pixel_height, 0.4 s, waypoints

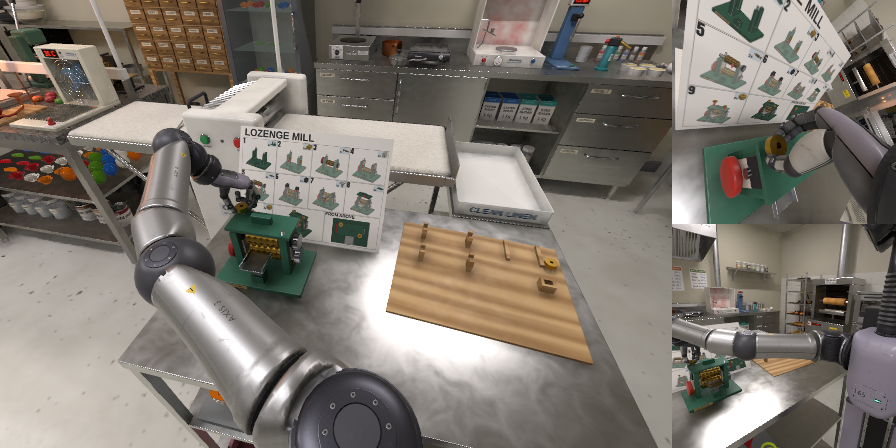R -224 434 580, -1 100 -1, 90 1 43, 22, tips 11 21 104, 20 56 105, 5 55 105, -8 36 48. Base. Head -78 40. Camera 597, 0 64 77, 100 0 0

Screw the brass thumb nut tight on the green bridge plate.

R242205163500502500505t499497500i500503500m500503500r500499500 B500500500 E502500
